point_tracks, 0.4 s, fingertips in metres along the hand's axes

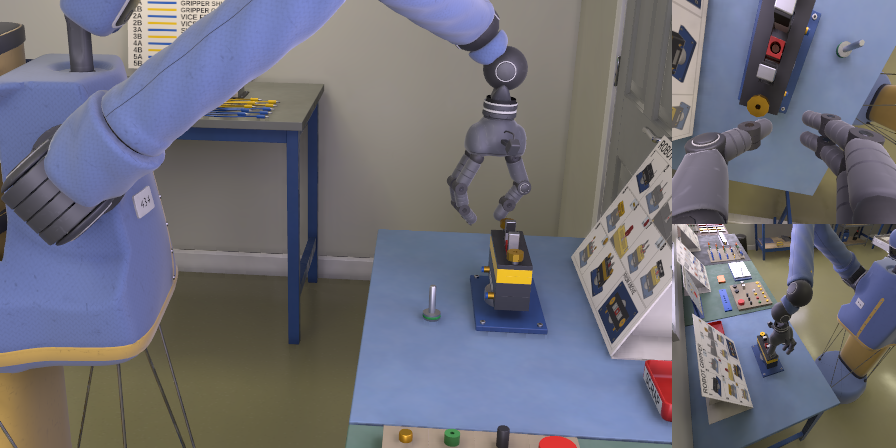R 277 -24 1632, -7 94 33, -98 -1 -18, 37, tips 0 -27 175, 15 33 178, -15 33 178. Base. Camera 680, 1 -94 -34
0: (493.7, 146.9, 1.592)
1: (500.1, 210.2, 1.637)
2: (470.4, 209.8, 1.626)
3 thumb: (0.000, -0.027, 0.175)
4 index: (0.015, 0.033, 0.178)
5 middle: (-0.015, 0.033, 0.178)
base: (0.000, 0.000, 0.000)

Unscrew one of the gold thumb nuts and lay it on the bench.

0: (513.7, 152.6, 1.572)
1: (522.0, 216.4, 1.613)
2: (494.8, 215.9, 1.614)
3 thumb: (0.000, -0.025, 0.177)
4 index: (0.015, 0.027, 0.178)
5 middle: (-0.015, 0.026, 0.178)
